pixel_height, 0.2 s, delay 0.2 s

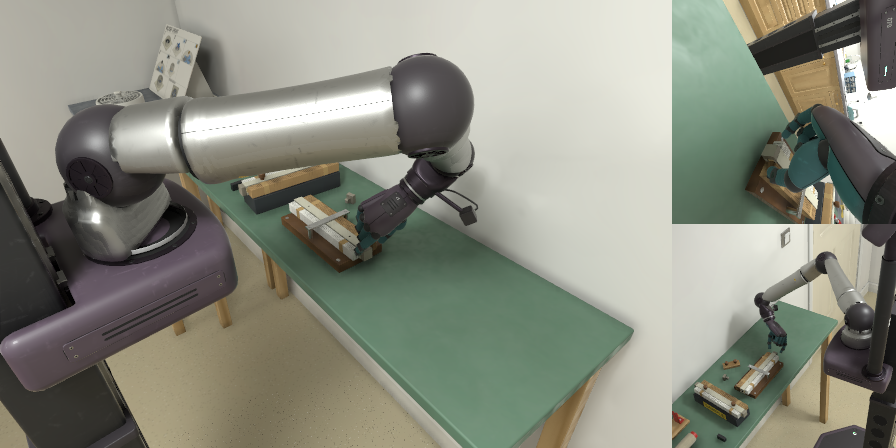R 44 532 715, -30 87 38, -78 0 -62, 30, tips 16 16 124, 15 78 125, 7 43 67, -10 42 60, -22 41 54. Base. Camera 594, -3 56 83, 100 5 0

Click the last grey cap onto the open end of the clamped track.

R363212074489426481501t499500500i500500500m499501507r500498504l501499505 B500500500
